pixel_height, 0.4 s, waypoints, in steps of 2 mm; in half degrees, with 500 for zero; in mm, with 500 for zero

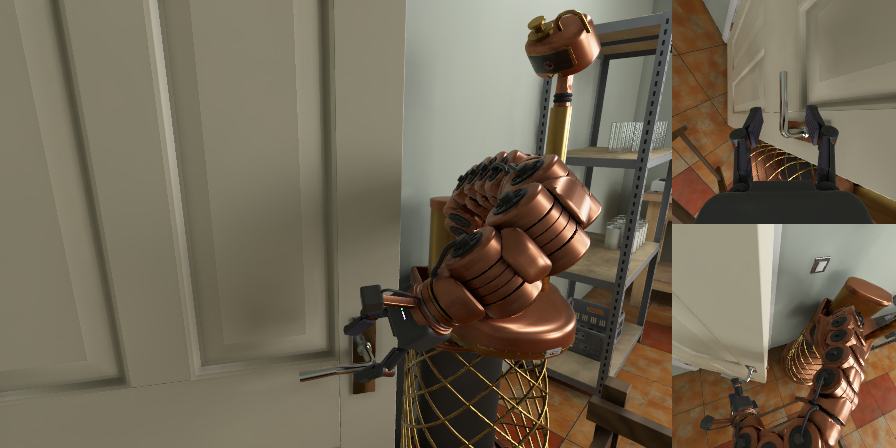R 29 312 480, -64 67 36, -18 -59 78, 56. Camera 1389, 0 25 97, 100 2 0

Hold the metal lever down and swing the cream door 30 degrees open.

done
